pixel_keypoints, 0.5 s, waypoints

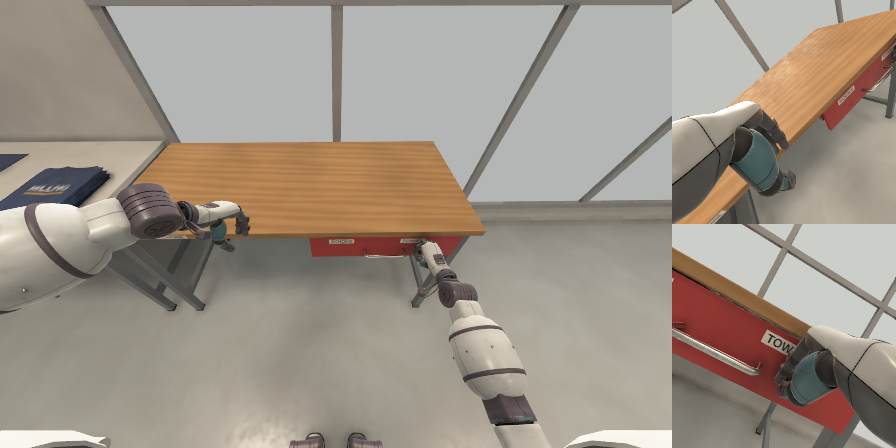R 333 120 921, -10 7 99, 0 -100 7, 0, tips 20 49 153, 30 64 154, 6 61 153. L -294 43 661, 1 66 75, -29 72 -63, 40, tips 21 -27 153, 30 -88 155, 6 -88 154. Base. Head 0 49. Camera 1499, 0 -66 -75

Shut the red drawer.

R598552470581555473581541474t500484501i501517502m500518501 L384477500393534496407507504t500500500i500500500m500500501 B500500500
